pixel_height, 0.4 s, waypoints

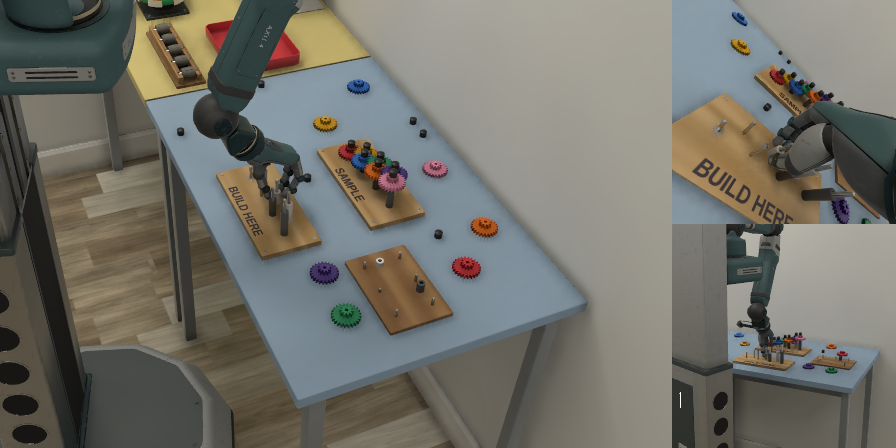R -53 1054 1250, 0 100 0, 91 0 41, 13, tips 16 32 125, 24 59 126, 6 61 125. Base. Camera 1096, 4 67 74, 100 -6 0

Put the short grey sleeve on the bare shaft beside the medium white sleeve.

R281171089500503500508t500497500i500505500m500503501 B500500500
